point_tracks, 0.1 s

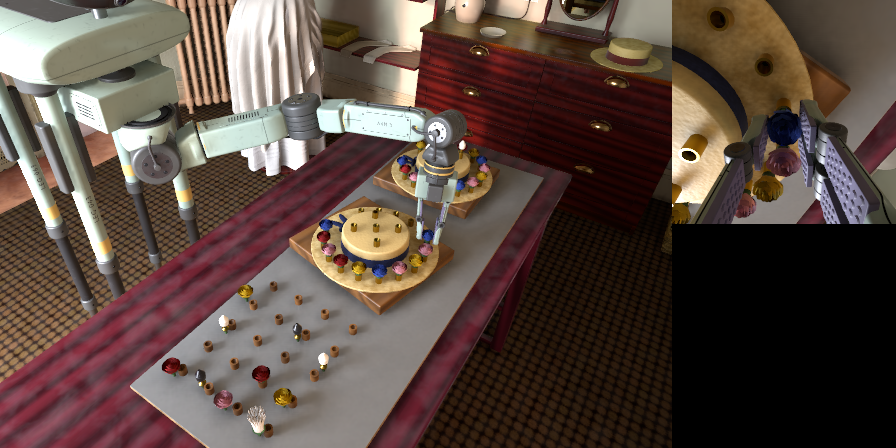R 212 18 1150, -5 87 49, 97 16 -18, 25. Base. Camera 1639, 1 -78 -63
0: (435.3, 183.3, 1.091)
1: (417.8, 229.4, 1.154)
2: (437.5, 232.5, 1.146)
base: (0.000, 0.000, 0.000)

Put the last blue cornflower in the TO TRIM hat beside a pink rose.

0: (435.0, 184.9, 1.093)
1: (418.6, 230.9, 1.156)
2: (436.2, 233.6, 1.149)
